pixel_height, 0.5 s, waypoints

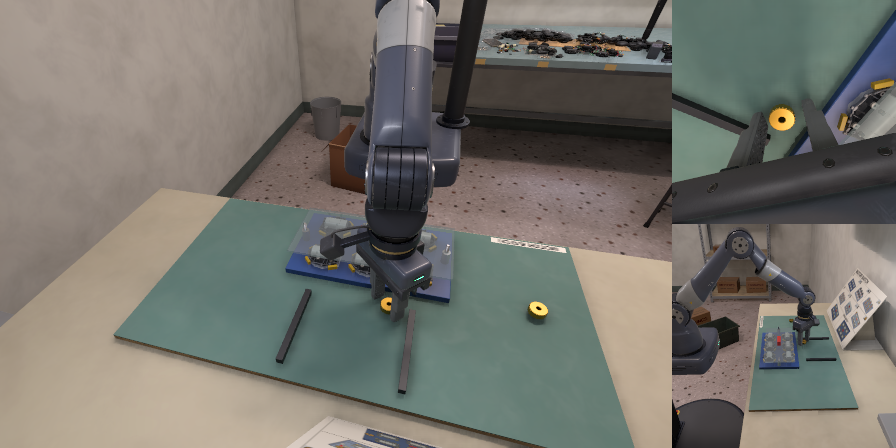R 68 447 354, 1 100 0, -50 0 87, 40. Base. Camera 476, -2 63 77, 100 3 0

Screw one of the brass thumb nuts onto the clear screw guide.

R386300029500500500462 B500500500
